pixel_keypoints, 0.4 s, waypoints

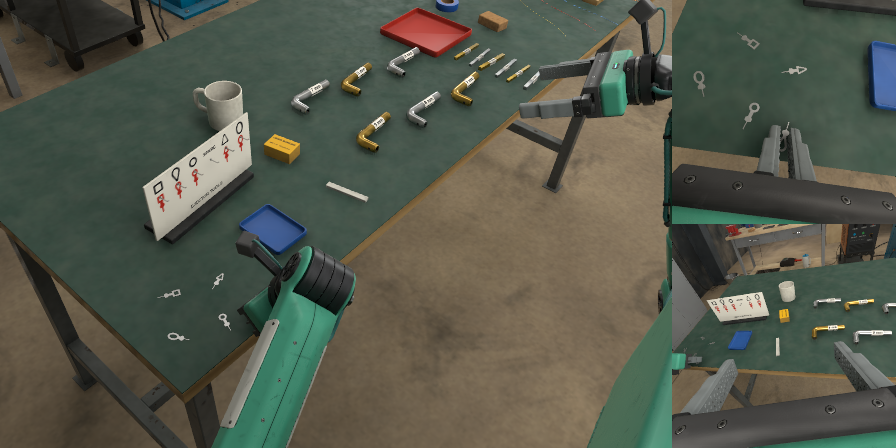R 299 -196 890, -83 -2 56, 46 -60 65, 110. L -122 128 921, -48 27 83, 66 -51 55, 10. Camera 761, 4 -71 -71

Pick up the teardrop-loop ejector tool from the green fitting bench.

R789286501689332501710271500 L462615492437625494421645491
